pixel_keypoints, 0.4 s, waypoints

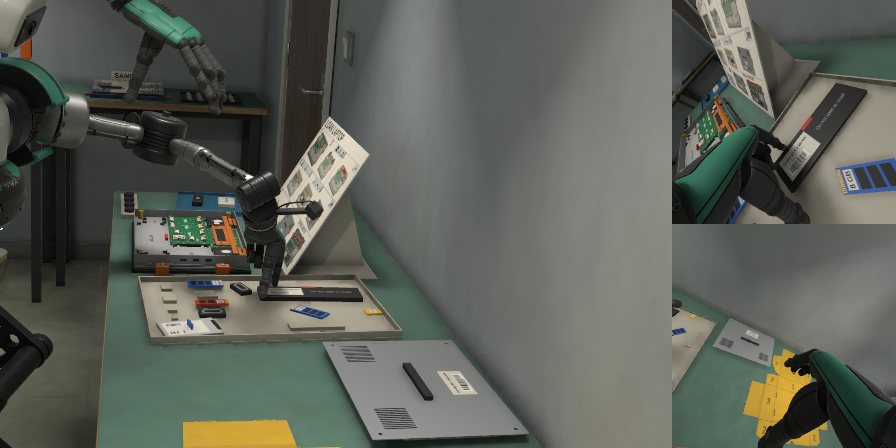R -218 -168 1307, -8 96 27, 99 10 -4, 96, tips 15 -12 123, 21 106 124, 4 106 125, -13 107 122, -28 104 102. L -126 116 1854, -9 98 18, -15 17 -97, 66, tips 15 12 123, 15 -95 126, 7 -43 74, -10 -40 66, -22 -39 59. Base. Camera 658, 8 -96 -27

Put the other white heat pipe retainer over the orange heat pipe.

R341177500 L439492499428590500438577497t500497501i500502500m500500500r500500500l500500499 B500500500
